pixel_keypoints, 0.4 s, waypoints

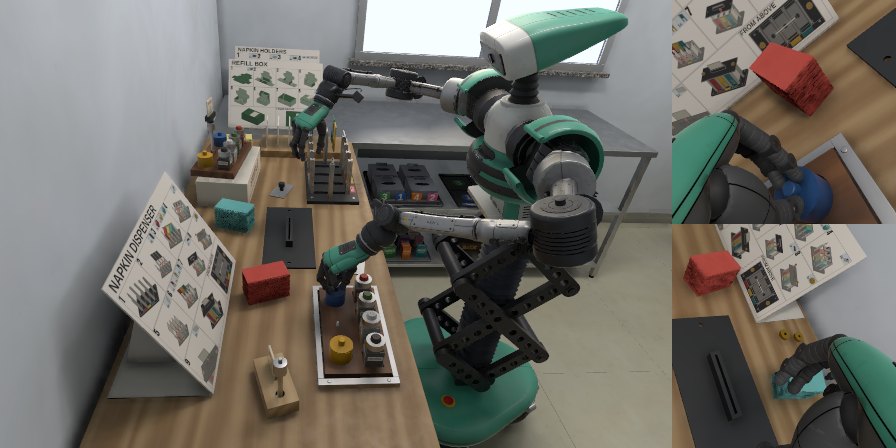R -74 -202 1290, -7 85 53, -71 33 -63, 51, tips 15 13 124, 24 80 125, 6 80 125, -10 40 66, -22 39 59. L 1 141 1060, -8 83 56, 100 3 10, 10, tips 14 -32 125, 25 -57 126, 6 -59 125, -10 -43 56, -22 -41 51. Base. Camera 751, 7 -85 -53

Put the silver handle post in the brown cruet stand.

R475331500481389498465396502t500500500i500500500m500500500r500500499l500500500 L504522496508585496491584495t501505500i499491499m501493500r500502504l500502505 B500500500
